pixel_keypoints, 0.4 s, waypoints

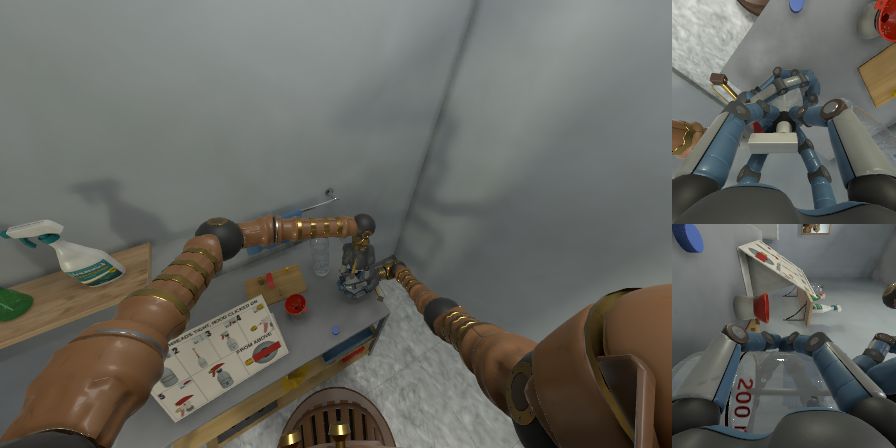R 18 269 983, -95 21 -22, -20 -98 -7, 4, tips 0 -18 174, 5 -4 173, -5 6 173, -20 1 171. L 83 197 934, -2 68 74, -88 34 -33, 26, tips 0 23 177, 23 0 178, 0 -23 178, -23 0 177. Base. Camera 1038, 0 -68 -74

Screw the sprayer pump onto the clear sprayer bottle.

R528579500504592500503588501t500510495i482504488m505481487r511499495 L521544502515570506522567496t500476485i464499475m500536475r535499476 B500500500
